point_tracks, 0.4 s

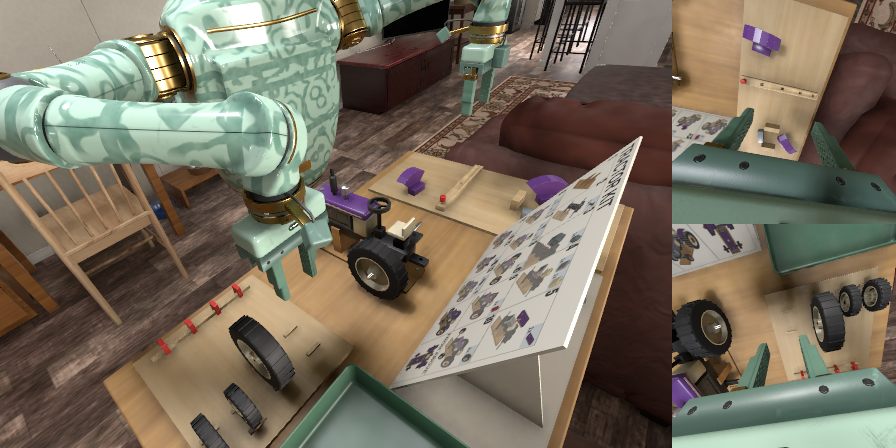R -55 76 465, 10 78 62, -65 52 -55, 42. L 307 -266 734, 9 78 62, 65 -52 56, 81. Base. Camera 498, -9 -78 -61
0: (277.6, 207.7, 0.391)
1: (310.5, 264.5, 0.482)
2: (278.4, 291.7, 0.448)
10: (484.9, 40.5, 0.660)
11: (484.0, 94.6, 0.762)
12: (464.8, 109.2, 0.706)
base: (0.000, 0.000, 0.000)

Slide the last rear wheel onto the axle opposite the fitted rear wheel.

0: (223.4, 242.7, 0.361)
1: (270.2, 295.3, 0.454)
2: (230.1, 329.0, 0.417)
10: (484.9, 40.5, 0.660)
11: (484.1, 94.5, 0.762)
12: (464.8, 109.2, 0.706)
